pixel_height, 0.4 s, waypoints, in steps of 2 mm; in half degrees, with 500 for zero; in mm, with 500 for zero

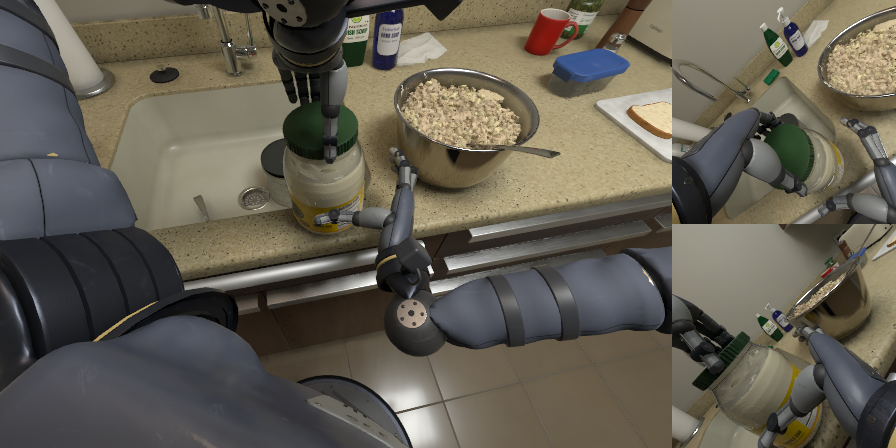R 26 336 313, -70 10 71, 70 -10 71, 96, tips 15 -36 106, 21 130 107, 4 130 108, -13 130 104, -30 123 86. L -13 247 334, 1 100 -1, 8 -1 -100, 94, tips 16 9 124, 21 -99 125, 4 -101 125, -13 -97 122, -28 -92 107. Camera 1345, 0 82 57, 100 0 0

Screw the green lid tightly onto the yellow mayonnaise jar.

R352181505500500500500t500500500i500500500m500500500r500500500l499502497 L325120552501500500485t497456502i499525501m500516500r501505500
